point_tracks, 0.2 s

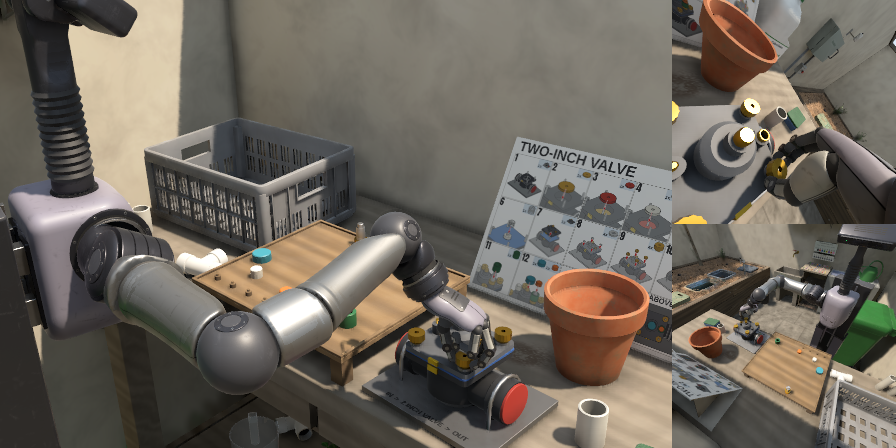R 179 187 1116, 3 90 43, 91 15 -39, 19, tips 12 25 104, 20 56 105, 5 56 105, -8 34 53. Base. Camera 768, -4 -91 -42
0: (465.9, 281.6, 1.063)
1: (449.2, 352.6, 1.123)
2: (476.1, 358.6, 1.108)
3: (0.012, 0.025, 0.104)
4: (0.020, 0.056, 0.105)
5: (0.005, 0.056, 0.105)
6: (-0.008, 0.034, 0.053)
base: (0.000, 0.000, 0.000)

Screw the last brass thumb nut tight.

0: (465.9, 281.3, 1.063)
1: (457.9, 351.6, 1.124)
2: (468.6, 359.9, 1.105)
3: (0.014, 0.037, 0.100)
4: (0.019, 0.048, 0.103)
5: (0.005, 0.049, 0.103)
6: (-0.008, 0.034, 0.051)
